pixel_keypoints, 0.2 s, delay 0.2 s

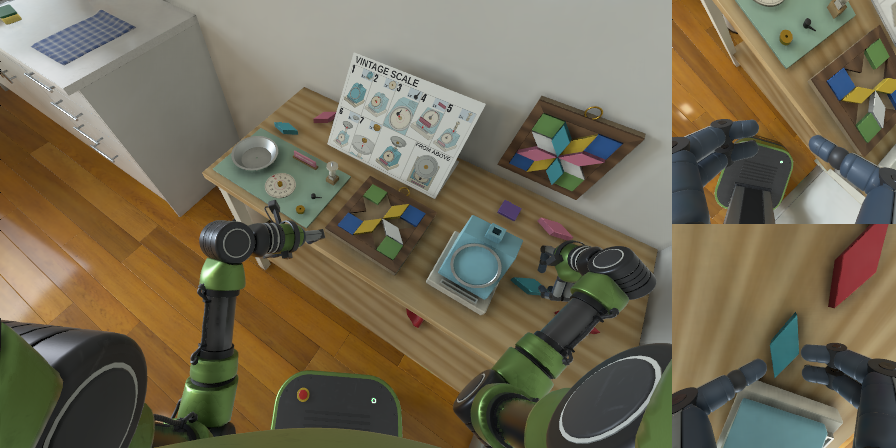R 526 144 805, 0 52 86, -8 85 -52, 33, tips 0 -25 129, 12 25 131, -12 25 131. L -93 49 763, 13 17 98, 96 -25 -8, 48, tips 0 33 130, 12 -32 131, -12 -32 131. Base. Camera 1621, 0 -51 -86

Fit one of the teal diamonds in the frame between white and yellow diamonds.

R726562533696577526700601532t500500500i500500500m500500500 L447520500475523500447535501t500500500i500500500m500500500 B500500500
